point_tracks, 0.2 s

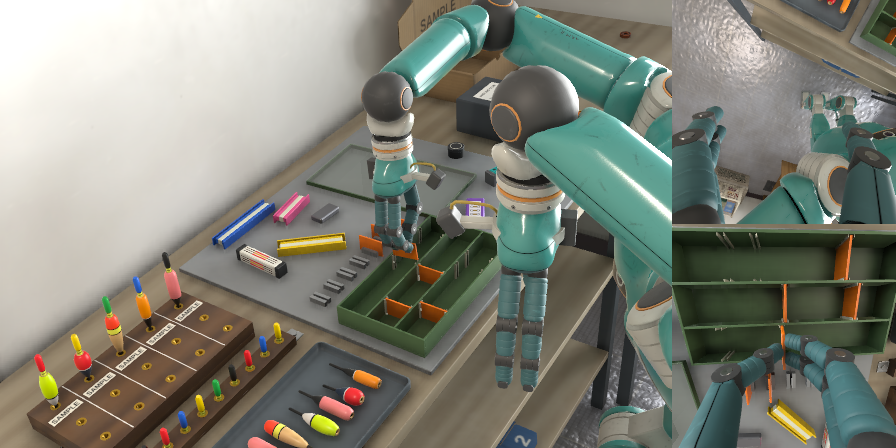R 105 25 1315, 14 89 44, -57 44 -70, 0, tips 0 -8 145, 12 7 146, -12 6 146. L 187 96 837, 9 82 56, 28 -56 78, 126, tips 0 75 145, 12 -74 147, -12 -74 147. Base. Camera 1626, -9 -82 -56
0: (394.4, 168.8, 1.261)
1: (406.0, 236.4, 1.322)
2: (399.4, 242.2, 1.308)
3: (0.000, -0.008, 0.145)
4: (0.012, 0.007, 0.146)
5: (-0.012, 0.006, 0.146)
10: (528.0, 220.6, 0.769)
11: (530.8, 275.1, 0.894)
12: (515.6, 372.1, 0.780)
13: (0.000, 0.075, 0.145)
14: (0.012, -0.074, 0.147)
15: (-0.012, -0.074, 0.147)
base: (0.000, 0.000, 0.000)

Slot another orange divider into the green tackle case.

0: (393.8, 170.6, 1.263)
1: (405.5, 237.9, 1.323)
2: (398.8, 243.9, 1.309)
3: (0.000, 0.006, 0.138)
4: (0.012, -0.004, 0.141)
5: (-0.012, -0.005, 0.141)
10: (527.9, 220.5, 0.769)
11: (530.7, 275.0, 0.894)
12: (515.5, 371.9, 0.780)
